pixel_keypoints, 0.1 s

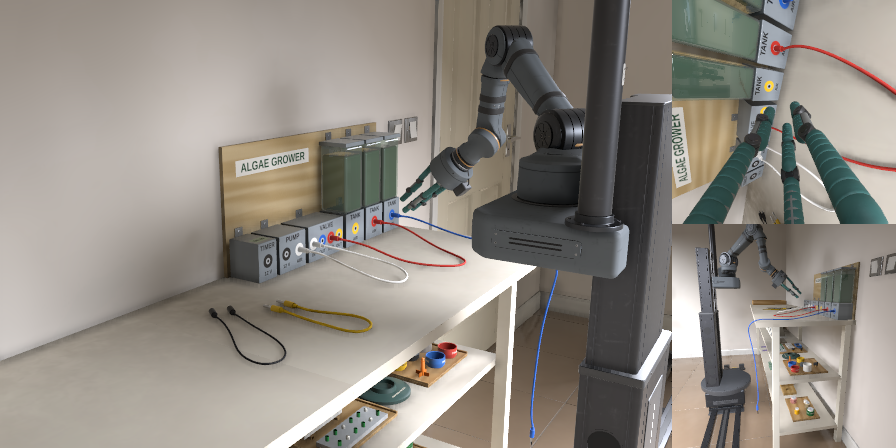R 200 -55 1930, -59 53 62, 80 28 53, 29. Base. Camera 1414, -1 -97 -24

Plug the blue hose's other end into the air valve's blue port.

R622432517592467526607476519 B500500500
